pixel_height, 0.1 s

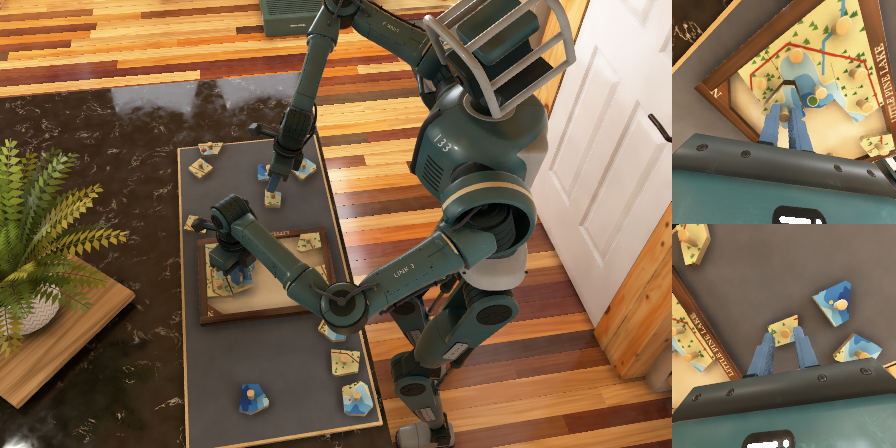R -128 1164 1143, -31 95 4, 10 0 99, 27. L -185 1179 868, 0 100 0, 61 0 79, 13. Base. Camera 1236, 2 75 66, 100 -2 0

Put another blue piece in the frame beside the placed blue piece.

R271184064 L239275055499500500487 B500500500
